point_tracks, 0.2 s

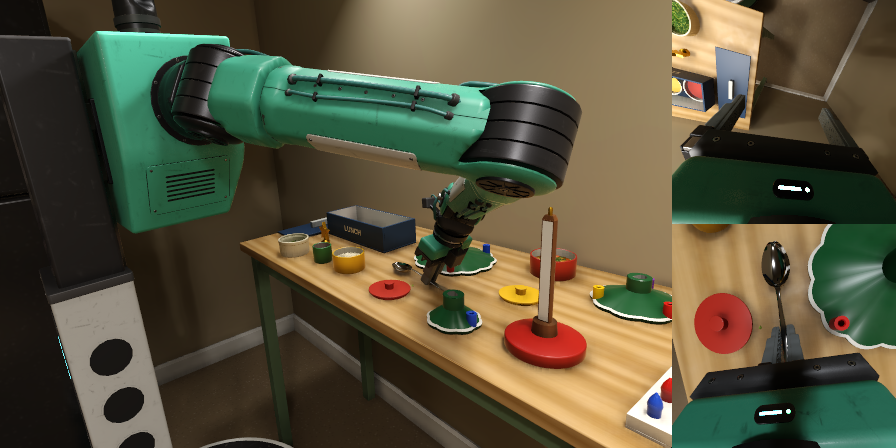R 209 119 916, -17 76 63, 84 -22 49, 9. L -295 -302 1432, 9 96 26, -63 -15 77, 110. Base. Camera 393, -9 -96 -27
0: (446.8, 236.8, 0.841)
1: (423.6, 278.2, 0.909)
2: (433.1, 274.5, 0.923)
10: (245.7, 100.9, 1.400)
11: (242.3, 136.7, 1.481)
12: (259.7, 136.4, 1.382)
base: (0.000, 0.000, 0.000)

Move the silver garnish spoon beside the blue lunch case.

0: (439.1, 220.9, 0.848)
1: (418.6, 263.9, 0.915)
2: (424.9, 261.4, 0.925)
10: (245.9, 100.8, 1.400)
11: (242.5, 136.7, 1.482)
12: (259.9, 136.3, 1.382)
